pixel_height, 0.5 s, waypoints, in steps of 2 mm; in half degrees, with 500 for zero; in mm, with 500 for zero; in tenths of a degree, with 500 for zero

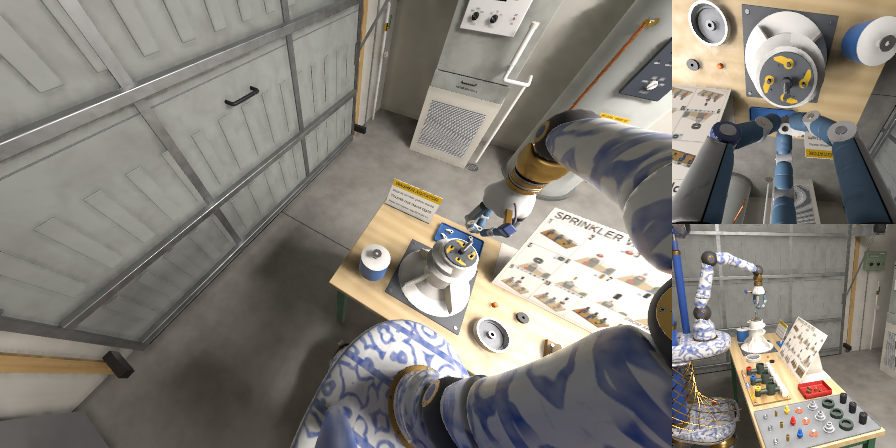R 353 455 303, 1 100 0, -54 0 84, 10, tips 0 -12 146, 12 7 146, -11 6 146. Base. Camera 1483, 0 82 57, 100 0 0

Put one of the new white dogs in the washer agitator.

R475232504500500500490t500503499i495497498m506497497 B500500500
